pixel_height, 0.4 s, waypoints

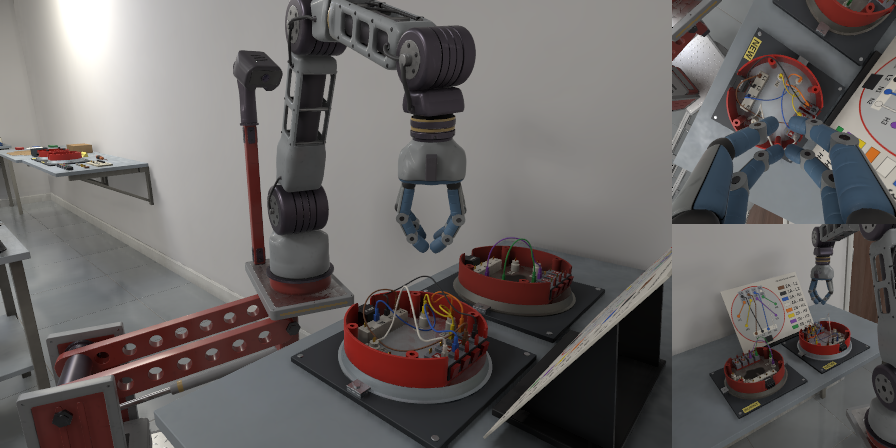R 135 201 628, 3 99 11, 98 -1 -22, 10, tips 18 -13 147, 18 13 146, -18 8 147, -18 -8 146. Base. Camera 414, -1 27 96, 100 2 0

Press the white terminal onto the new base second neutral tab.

R406235215536473497499i500500500m500500500r500500500 B500500500
